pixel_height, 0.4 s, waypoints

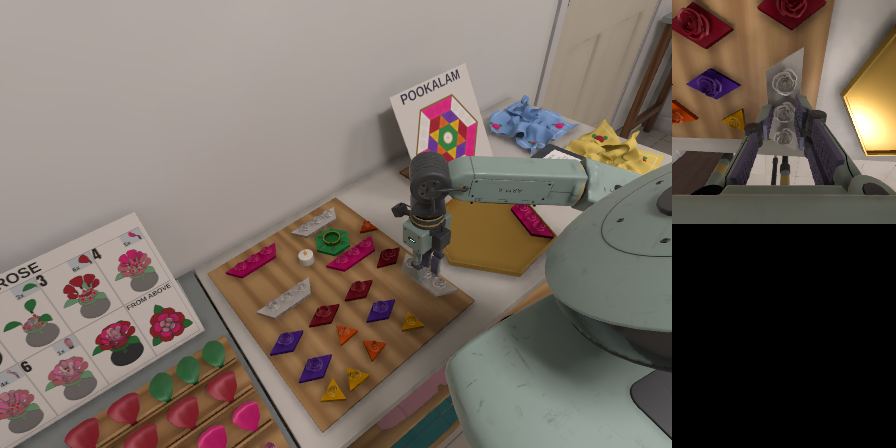R 112 683 560, 0 100 0, 77 0 64, 27. Base. Camera 761, -8 68 72, 99 12 0

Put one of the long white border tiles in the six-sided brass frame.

R457252090500554500474
